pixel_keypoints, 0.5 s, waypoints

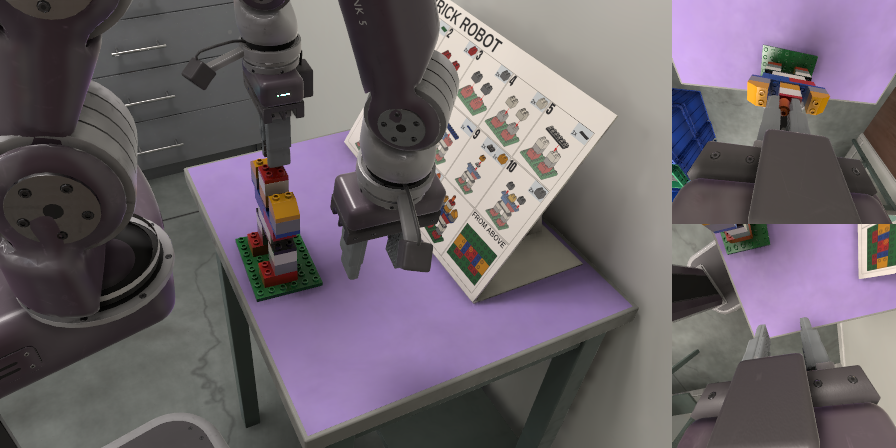R 40 36 666, -9 60 80, 94 -22 27, 41. L -76 -92 790, -2 75 66, 34 63 -70, 14. Base. Camera 649, 2 -75 -67

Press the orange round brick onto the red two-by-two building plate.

R554440500 L439264503444399509440387496 B500500500
